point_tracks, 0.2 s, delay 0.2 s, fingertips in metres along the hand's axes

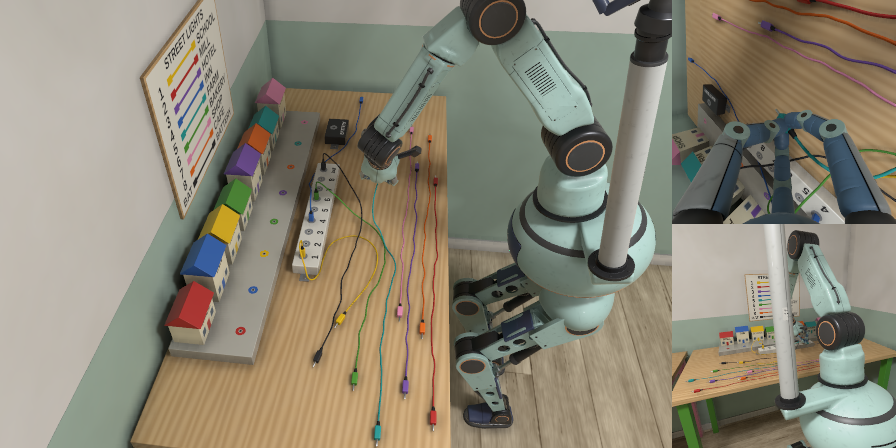R 116 -128 1472, 8 17 98, -23 96 -15, 1, tips 0 -4 142, 11 3 145, -11 3 145. Base. Camera 1790, -2 -72 -69
0: (379.3, 160.8, 1.354)
1: (380.4, 169.9, 1.474)
2: (378.7, 177.6, 1.470)
3 thumb: (0.000, -0.004, 0.142)
4 index: (0.011, 0.003, 0.145)
5 middle: (-0.011, 0.003, 0.145)
base: (0.000, 0.000, 0.000)

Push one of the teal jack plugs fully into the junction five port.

0: (367.5, 144.3, 1.328)
1: (368.4, 168.0, 1.441)
2: (361.8, 180.8, 1.421)
3 thumb: (0.000, 0.011, 0.133)
4 index: (-0.022, -0.009, 0.119)
5 middle: (0.022, -0.009, 0.119)
